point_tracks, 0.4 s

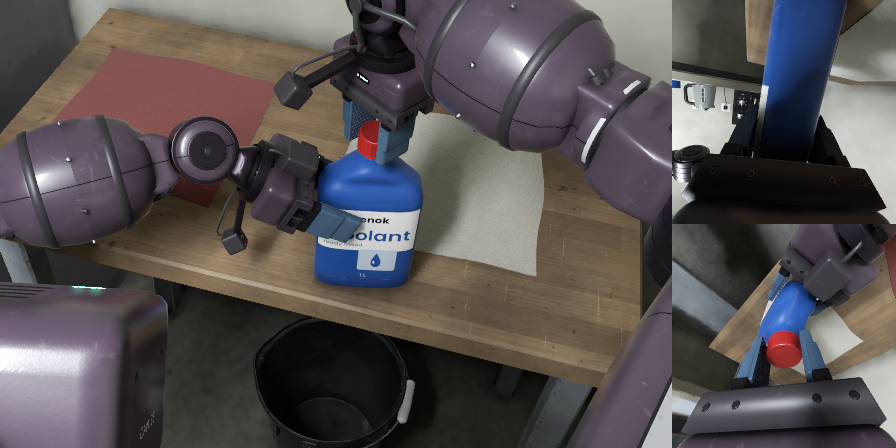R 42 -92 817, -5 68 74, -66 -57 49, 38. L 10 -21 896, 89 34 32, 3 -73 68, 57. Camera 1519, 5 -68 -73
0: (386.1, 36.4, 0.728)
1: (394.8, 149.5, 0.802)
2: (356.5, 120.5, 0.831)
10: (246.9, 166.9, 0.858)
11: (344.8, 181.4, 0.922)
12: (343.3, 229.5, 0.870)

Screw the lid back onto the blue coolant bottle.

0: (386.7, 38.5, 0.729)
1: (373.1, 152.2, 0.801)
2: (379.0, 120.8, 0.835)
10: (246.8, 166.8, 0.858)
11: (344.7, 183.0, 0.920)
12: (343.3, 227.3, 0.872)
